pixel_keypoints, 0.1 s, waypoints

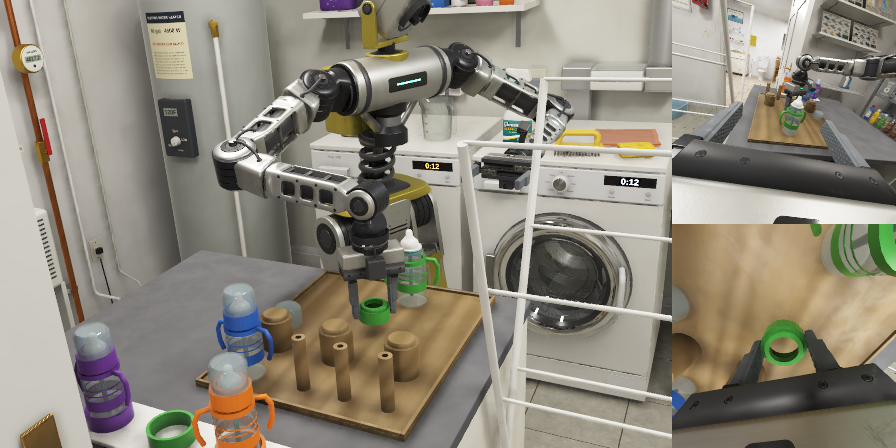R 69 154 1270, 7 93 35, 98 -14 15, 57. L 326 -92 1464, -57 34 -75, -82 -15 55, 110. Base. Camera 655, -8 -93 -36

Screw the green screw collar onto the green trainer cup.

R545470508533569501563555514 L675410500625429500683439500 B500500500
